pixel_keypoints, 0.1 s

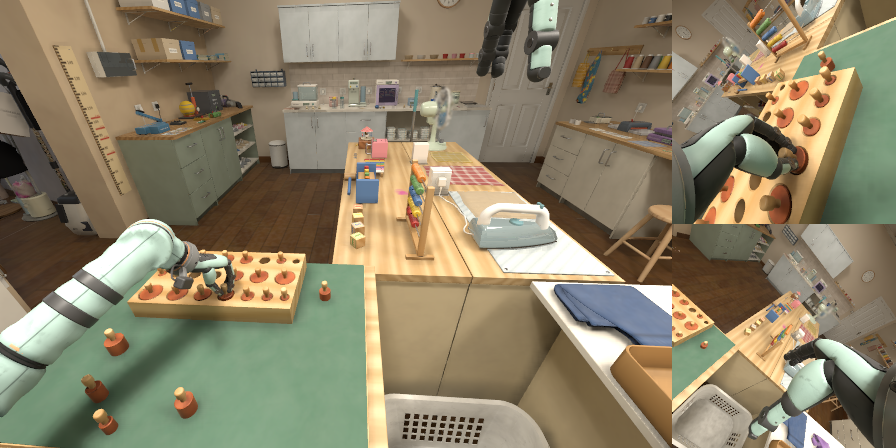R 147 -134 232, 3 86 50, 13 -50 86, 81, tips 13 -10 103, 18 89 104, 3 90 105. L -255 148 620, 2 87 50, -52 44 -73, 2, tips 13 -33 104, 21 -49 106, 6 -46 105. Base. Head 7 20. Camera 512, -2 -86 -50

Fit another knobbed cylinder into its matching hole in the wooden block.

R727069499 L375534503385602507390596499t500494498i499503499m500501500 B500500500 E499500
